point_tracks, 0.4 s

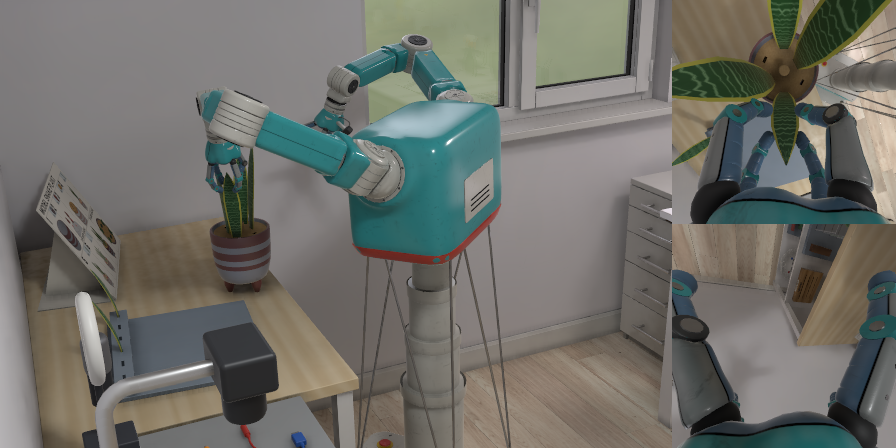R -45 -205 2427, -31 85 42, -93 -36 7, 126, tips 0 -94 107, 94 0 109, 0 95 109, -95 0 109. L -253 -95 2031, 8 80 59, 74 -44 51, 36, tips 0 25 123, 26 0 123, 0 -24 123, -25 0 123. Base. Camera 920, -5 -93 -35
0: (331.9, 111.5, 2.376)
1: (343.1, 159.5, 2.422)
2: (295.0, 140.9, 2.431)
3: (0.000, -0.094, 0.107)
4: (0.094, 0.000, 0.109)
5: (0.000, 0.095, 0.109)
6: (-0.095, 0.000, 0.109)
10: (219.7, 138.9, 1.960)
11: (237.3, 177.8, 2.045)
12: (218.2, 187.8, 2.016)
13: (0.000, 0.025, 0.123)
14: (0.026, 0.000, 0.123)
15: (0.000, -0.024, 0.123)
16: (-0.025, 0.000, 0.123)
base: (0.000, 0.000, 0.000)

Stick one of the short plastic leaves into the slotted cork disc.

3: (0.000, -0.095, 0.108)
4: (0.095, 0.000, 0.108)
6: (-0.095, 0.000, 0.108)
10: (215.7, 120.4, 1.934)
11: (233.9, 160.5, 2.019)
12: (214.1, 170.4, 1.990)
15: (0.000, -0.025, 0.123)
16: (-0.026, 0.000, 0.123)
